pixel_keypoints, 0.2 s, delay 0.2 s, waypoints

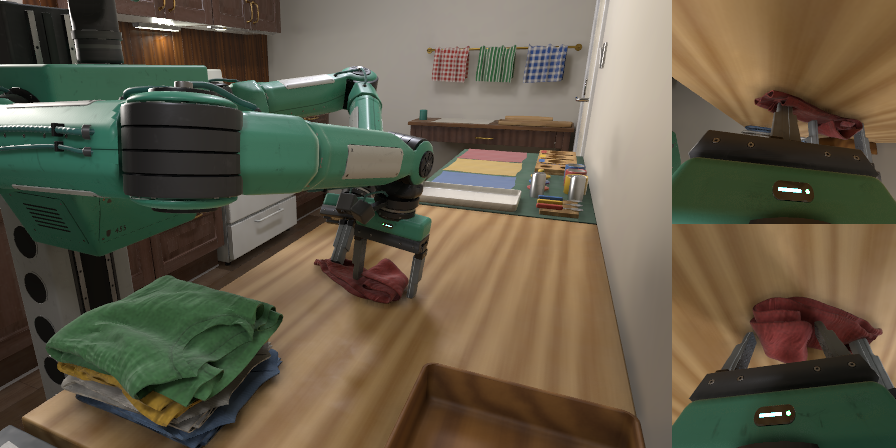R 81 94 772, -9 93 37, -87 -25 42, 87. L 4 62 864, -28 90 -34, 90 13 -41, 0. Base. Camera 352, -1 -95 -32

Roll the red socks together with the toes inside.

R557482499577597500519568500 L518464500507549499495547501 B500501500
